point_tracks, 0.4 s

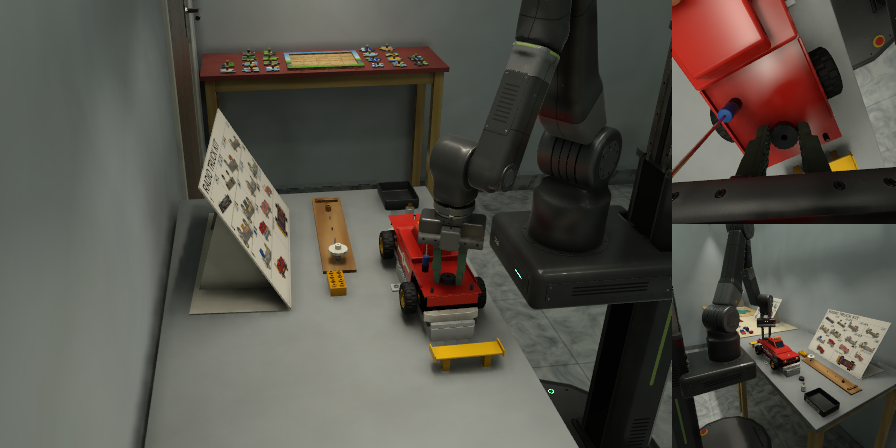R 201 93 1263, 0 88 47, 97 11 -21, 28. Base. Camera 776, 0 -88 -47
0: (452.2, 215.6, 1.206)
1: (433.7, 273.4, 1.268)
2: (460.7, 276.8, 1.258)
base: (0.000, 0.000, 0.000)

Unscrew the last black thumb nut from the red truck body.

0: (452.6, 215.4, 1.206)
1: (436.7, 276.6, 1.257)
2: (458.2, 273.1, 1.267)
